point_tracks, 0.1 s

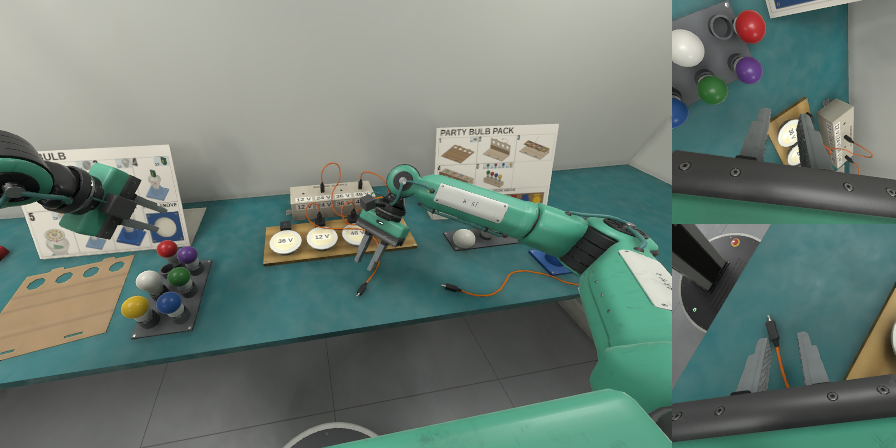R 72 91 589, -37 89 25, -73 -45 51, 28. L -365 -12 485, 16 26 95, 31 -93 20, 28. Base. Camera 539, 0 -74 -68
0: (385.8, 216.2, 0.558)
1: (372.7, 265.8, 0.576)
2: (356.9, 255.3, 0.601)
10: (84.9, 194.8, 0.371)
11: (158.8, 206.1, 0.490)
12: (147.6, 228.3, 0.480)
base: (0.000, 0.000, 0.000)

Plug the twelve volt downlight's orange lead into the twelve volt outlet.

0: (386.9, 220.9, 0.566)
1: (376.6, 271.2, 0.576)
2: (359.2, 261.9, 0.597)
10: (84.9, 194.7, 0.371)
11: (158.8, 206.0, 0.490)
12: (147.6, 228.2, 0.480)
